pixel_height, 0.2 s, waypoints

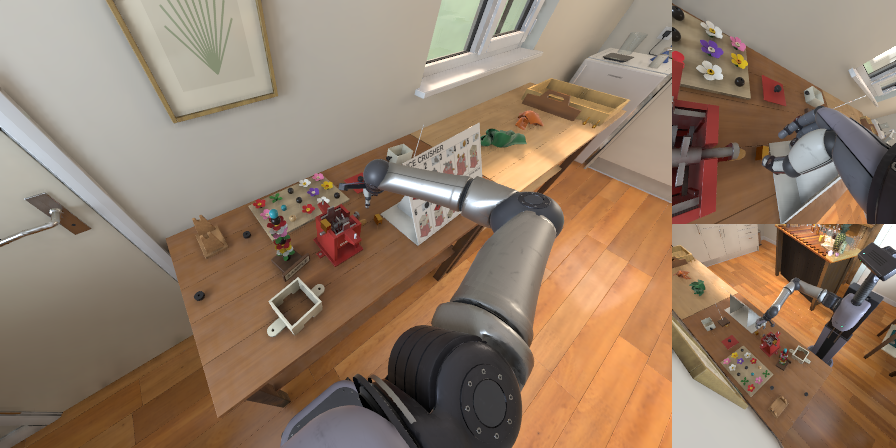R 103 525 541, 0 100 -2, 17 2 99, 19, tips 13 17 105, 12 62 106, 6 36 62, -8 34 55. Base. Head -35 50. Camera 685, 0 77 64, 100 0 0

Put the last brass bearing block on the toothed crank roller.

R370198155500525500501t499500500i500501499m500500499r500500500 B500500500
